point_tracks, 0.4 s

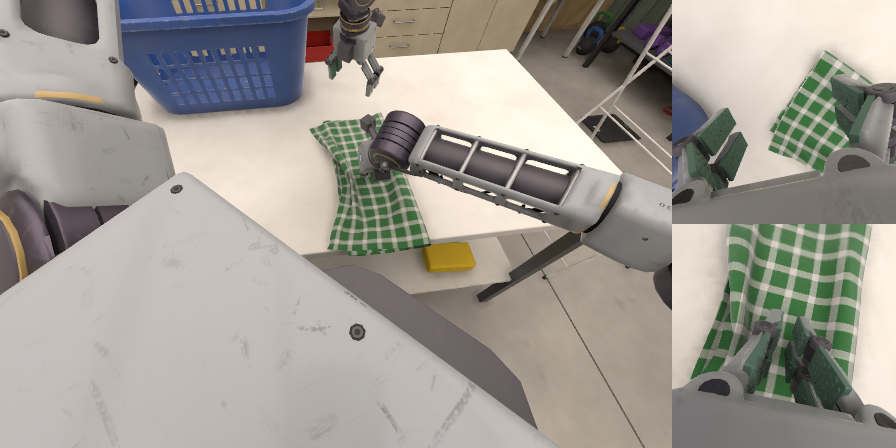R 81 -144 669, -9 -4 100, 99 -11 8, 15. L 47 -385 712, 4 29 96, 85 50 -19, 101. Camera 532, 0 -53 -85
0: (379.3, 155.3, 0.549)
1: (360.5, 166.0, 0.667)
2: (374.1, 164.8, 0.670)
10: (353.6, 35.6, 0.597)
11: (372.3, 87.8, 0.701)
12: (333.4, 69.8, 0.723)

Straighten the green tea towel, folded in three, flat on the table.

0: (378.8, 157.4, 0.555)
1: (360.2, 167.7, 0.673)
2: (373.7, 166.4, 0.676)
